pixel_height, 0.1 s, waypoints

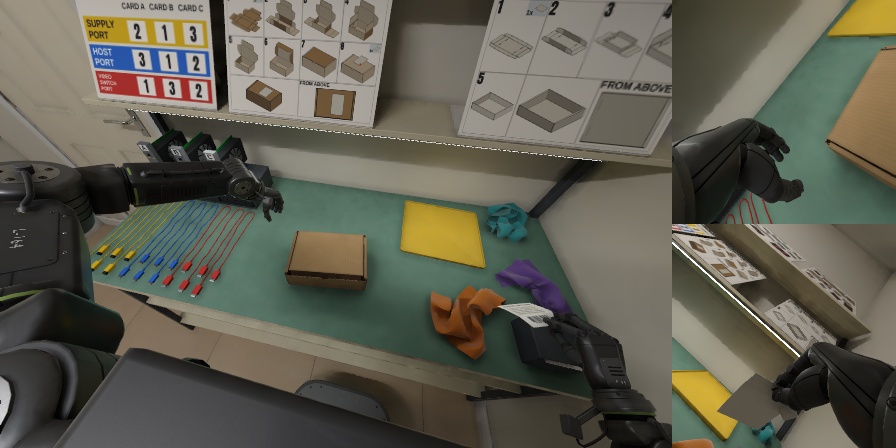R 435 474 137, 6 61 79, 1 -79 61, 0, tips 12 35 104, 18 42 105, 4 45 104, -10 38 101, -23 40 92. L -197 525 482, -6 99 -15, -39 -16 -90, 34, tips 13 -16 105, 18 -65 105, 4 -61 105, -11 -63 102, -23 -65 92. Base. Head 13 50. Camera 695, 0 77 64, 100 0 0

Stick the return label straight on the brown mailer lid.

R516303221495494500500t504514495i499491497m500496498r500500500l500501500 L273215171500514499491t500498500i500505500m500505500r500506500l500503500 B500500500 E496498
